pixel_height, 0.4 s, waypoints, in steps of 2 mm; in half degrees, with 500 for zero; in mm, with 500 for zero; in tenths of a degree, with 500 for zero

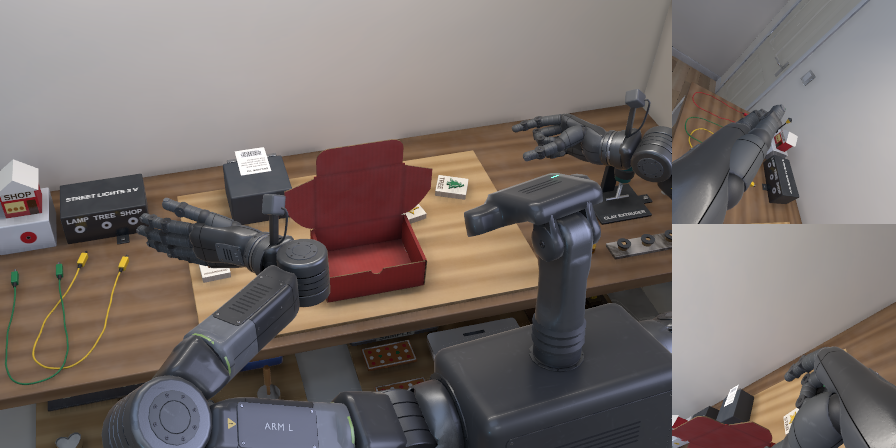R 330 920 1221, -97 23 -5, -2 14 99, 58, tips 15 -4 125, 15 94 126, 6 44 74, -10 40 66, -21 39 59. L -187 852 981, -21 12 97, 97 -11 22, 29, tips 56 -104 74, 27 -143 97, 4 -153 102, -18 -145 97, -39 -121 88. Base. Camera 1986, 0 67 74, 100 0 0

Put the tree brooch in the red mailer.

R493151493503510447501t500501500i500502500m500500501r500500500l500499500 L209201567500500500500t500499500i500500500m500500501r500500500l500498497
